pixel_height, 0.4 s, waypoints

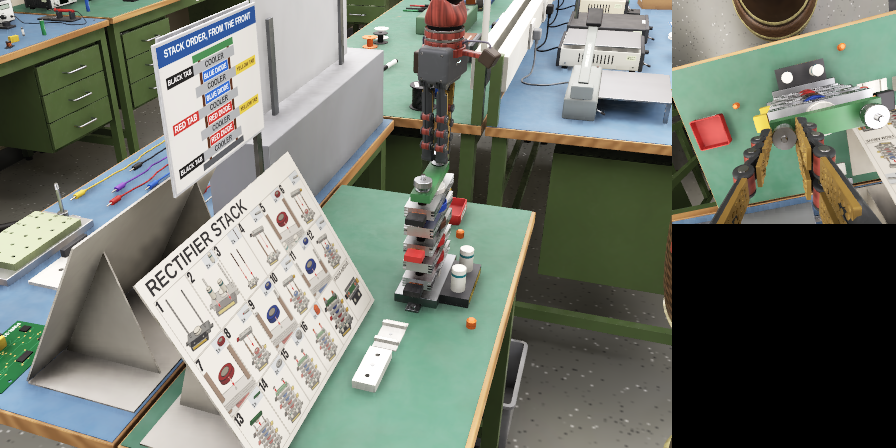R 168 459 1121, 1 100 0, -52 0 -85, 28. Camera 703, -1 48 88, 100 2 0

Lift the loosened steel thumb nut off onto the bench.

R439145244500398500472
